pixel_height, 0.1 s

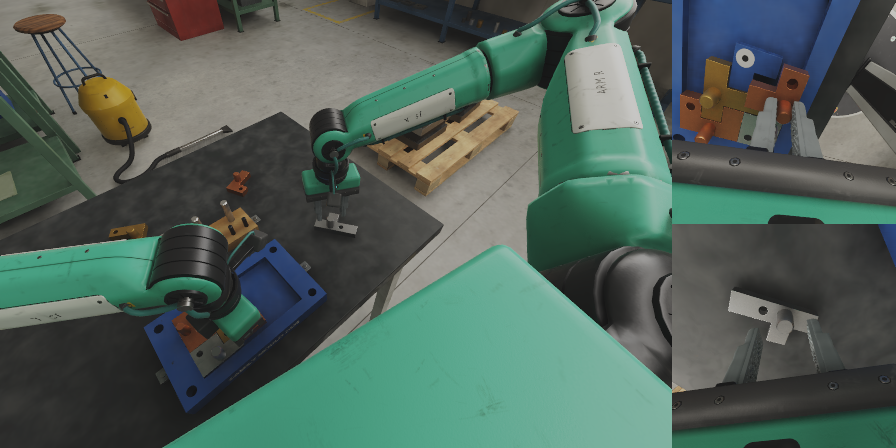R -11 507 421, -1 100 1, -97 -1 -24, 45. L -160 486 156, -1 100 0, 77 1 -64, 15. Base. Camera 572, 0 79 61, 100 0 0

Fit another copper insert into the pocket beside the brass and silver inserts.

R330211065 L240325080500500500485 B500500500
